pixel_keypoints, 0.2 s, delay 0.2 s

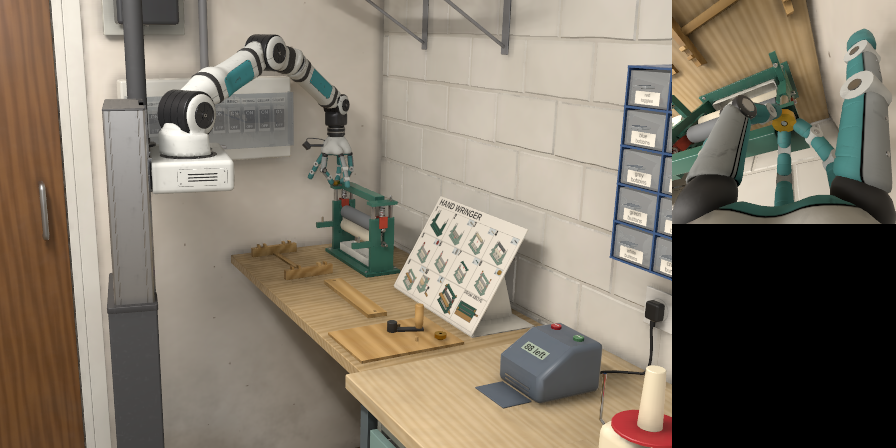R 0 -146 2639, 0 97 25, 77 -15 61, 22, tips 0 -18 145, 97 -32 141, 12 15 145, -11 16 146, -97 -31 141. Base. Camera 1598, 1 -97 -25

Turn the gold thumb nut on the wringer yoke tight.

R499379500493434499505431501t500499500i504499498m501501500r500501500l496499498 B500500500
